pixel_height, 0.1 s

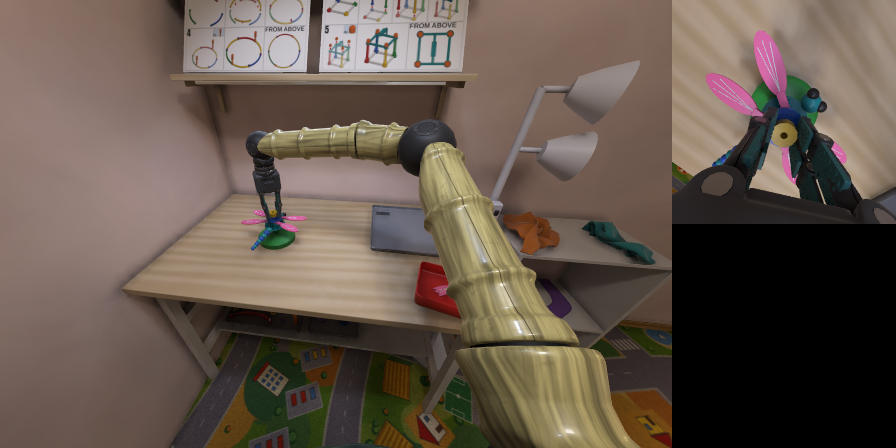R -231 408 709, 0 100 0, 92 0 40, 27. Base. Head -19 33. Camera 532, 0 55 84, 100 0 0

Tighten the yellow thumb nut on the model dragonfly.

R272210123500500500474 B500500500 E501500
